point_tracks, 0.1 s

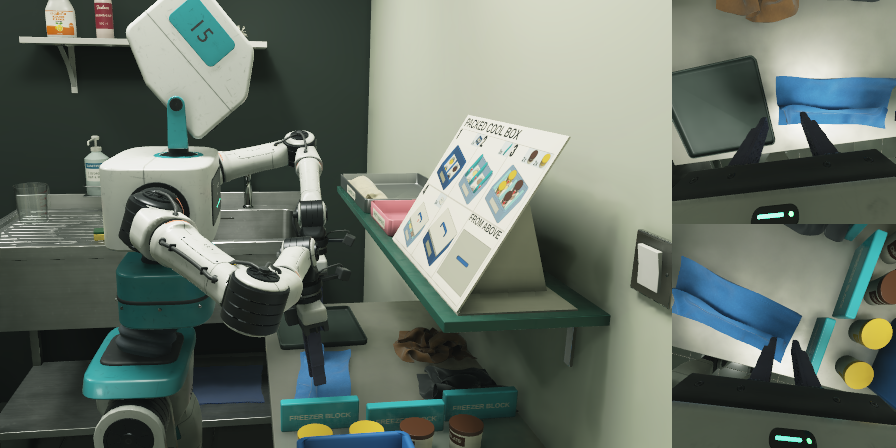R -38 302 1274, 12 95 27, 28 23 -93, 28. L -46 227 1507, 3 97 24, 14 23 -96, 60. Base. Camera 673, 1 -97 -24
0: (308.2, 318.8, 1.242)
1: (313.2, 368.0, 1.297)
2: (319.1, 378.7, 1.252)
10: (313.5, 270.5, 1.479)
11: (317.5, 325.1, 1.469)
12: (313.9, 312.4, 1.546)
base: (0.000, 0.000, 0.000)

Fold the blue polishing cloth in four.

0: (308.8, 315.9, 1.240)
1: (313.7, 365.3, 1.295)
2: (319.6, 376.0, 1.251)
10: (314.0, 268.9, 1.478)
11: (318.1, 323.4, 1.469)
12: (314.3, 310.7, 1.545)
